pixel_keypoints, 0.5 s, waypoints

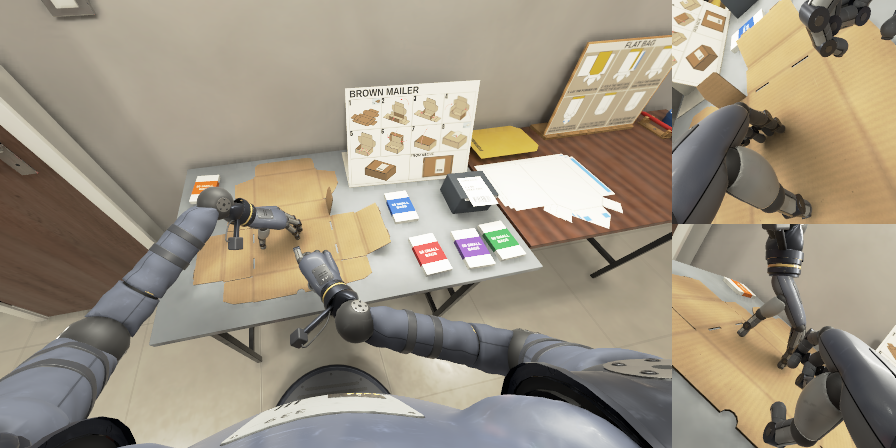R -77 115 634, -27 15 95, -44 -90 1, 26, tips 16 18 107, 16 75 108, 6 43 74, -10 40 66, -21 39 59. L -162 48 723, -1 58 82, -93 30 -22, 87, tips 14 1 126, 20 -98 126, 3 -104 124, -12 -100 122, -27 -98 105. Base. Head -6 54. Camera 628, 0 -59 -81

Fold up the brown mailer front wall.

R473560522474586503467566518t500500500i500501500m500500500r500500500l500500500 L437493521428537516458524514t502493501i501505501m501506501r500500500l500498500 B500500500 E501500
